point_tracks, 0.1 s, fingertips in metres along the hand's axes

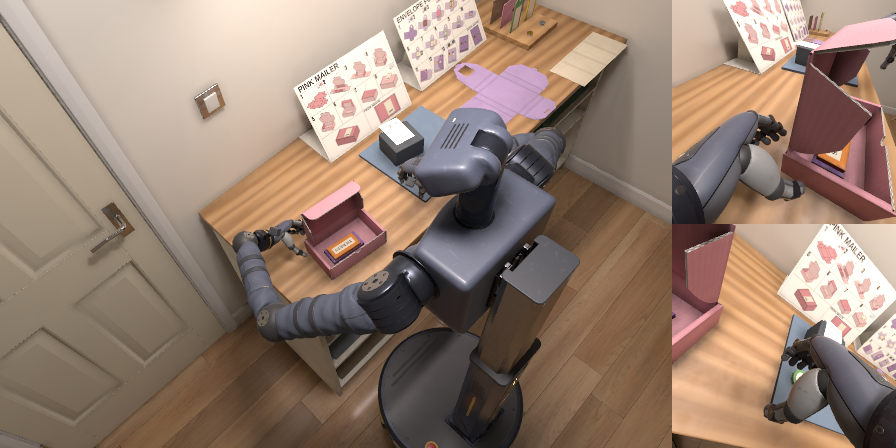R 242 -118 1585, 11 57 81, -59 -62 51, 69, tips 15 5 125, 21 89 125, 4 89 125, -13 90 121, -28 91 108. L -96 57 1575, 71 47 52, -14 82 -55, 72, tips 15 -4 124, 21 -90 125, 4 -90 126, -13 -91 121, -27 -93 108. Base. Camera 2184, -11 -57 -82
0: (411.9, 160.4, 1.487)
1: (420.8, 194.1, 1.562)
2: (401.9, 177.8, 1.608)
3 thumb: (0.015, 0.005, 0.125)
4 index: (0.021, 0.089, 0.125)
5 middle: (0.004, 0.089, 0.125)
6 ring: (-0.013, 0.090, 0.121)
7 little: (-0.028, 0.091, 0.108)
10: (275.1, 223.2, 1.512)
11: (302.2, 253.4, 1.549)
12: (307.1, 228.9, 1.600)
13 thumb: (0.015, -0.004, 0.124)
14 index: (0.021, -0.090, 0.125)
15 middle: (0.004, -0.090, 0.126)
16 ring: (-0.013, -0.091, 0.121)
17 little: (-0.027, -0.093, 0.108)
base: (0.000, 0.000, 0.000)

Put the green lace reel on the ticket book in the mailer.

0: (414.9, 146.9, 1.513)
1: (423.4, 180.8, 1.587)
2: (404.8, 164.9, 1.633)
4 index: (0.021, 0.090, 0.126)
10: (275.0, 223.1, 1.512)
11: (302.0, 253.3, 1.549)
12: (307.0, 228.8, 1.600)
13 thumb: (0.015, -0.003, 0.124)
14 index: (0.021, -0.090, 0.126)
15 middle: (0.004, -0.091, 0.126)
